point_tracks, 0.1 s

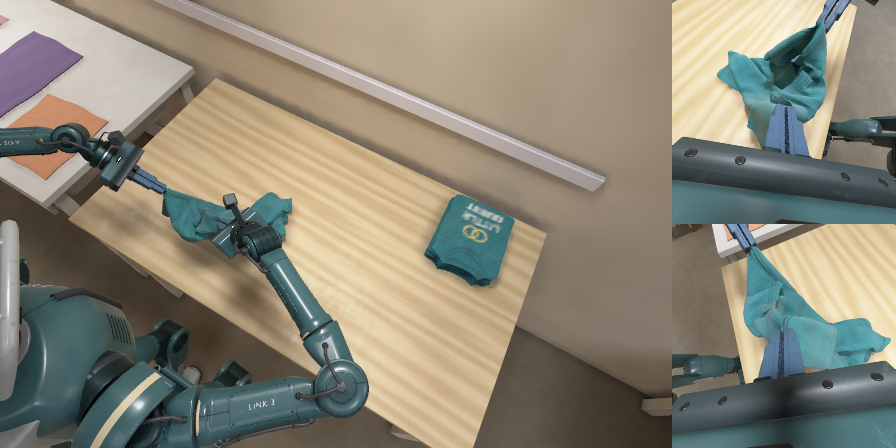R -268 1 901, -60 -18 78, 66 -66 35, 3. L -439 -90 943, 74 50 45, -28 84 -46, 2. Base. Camera 1844, 3 -46 -89
0: (242.9, 233.8, 0.807)
1: (218.6, 226.7, 0.897)
2: (226.0, 220.2, 0.905)
10: (110.3, 159.3, 0.889)
11: (156.6, 190.4, 0.938)
12: (161.0, 183.4, 0.948)
base: (0.000, 0.000, 0.000)

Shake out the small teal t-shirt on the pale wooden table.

0: (240.9, 227.2, 0.773)
1: (215.3, 219.2, 0.861)
2: (223.1, 212.8, 0.869)
10: (99.1, 149.3, 0.854)
11: (148.6, 181.2, 0.903)
12: (153.1, 174.0, 0.913)
